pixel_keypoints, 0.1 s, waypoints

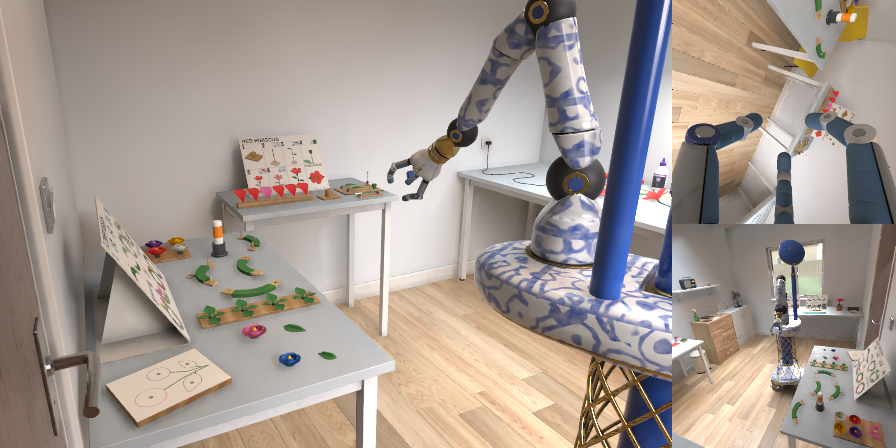R 188 -108 1403, -49 47 74, -23 -88 41, 56, tips 0 -36 146, 31 18 146, -31 18 146. Base. Camera 595, 0 -95 -30

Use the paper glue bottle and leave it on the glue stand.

R591406501569457502561427499t500500499i500500500m500500500 B541476525
